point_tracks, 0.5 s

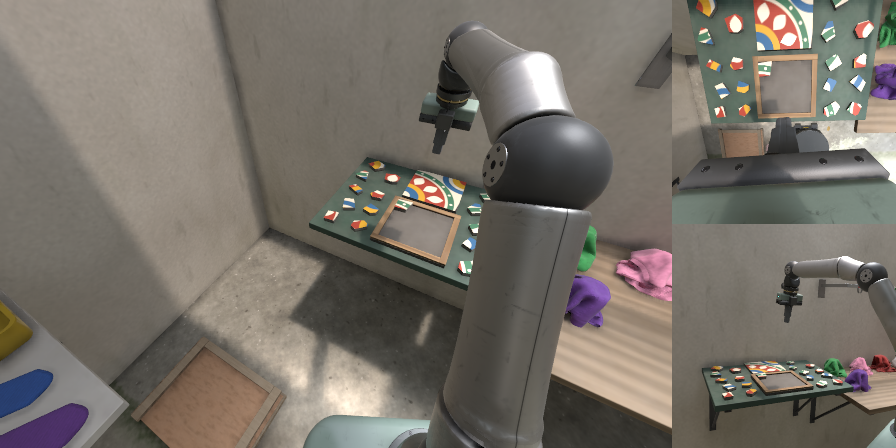R 252 -189 681, 5 61 79, 90 31 -30, 0. Camera 665, 0 -72 -70
0: (450.1, 100.0, 0.586)
1: (432.7, 145.9, 0.684)
2: (440.9, 147.7, 0.677)

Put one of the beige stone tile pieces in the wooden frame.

0: (473.6, 94.2, 0.637)
1: (454.2, 131.9, 0.746)
2: (462.0, 133.1, 0.742)
